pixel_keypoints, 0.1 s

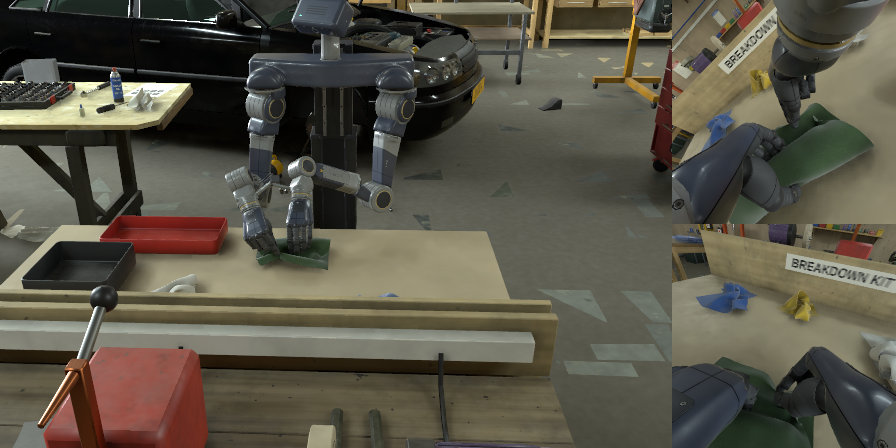R -174 78 1913, 47 80 37, -1 42 -91, 0, tips 14 40 125, 16 53 126, 7 45 62, -10 43 56, -22 42 51. L -123 66 1975, 1 93 36, 5 -36 93, 45, tips 16 -16 125, 21 -76 126, 4 -76 126, -13 -71 122, -27 -69 110. Base. Camera 1744, -1 -90 -43

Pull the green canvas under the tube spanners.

R417487502440532502439537502t502515495i503483494m500500500r500500500l500500500 L457476501459527497457538504t500487498i500507500m500505499r500502500l500500500 B500500500
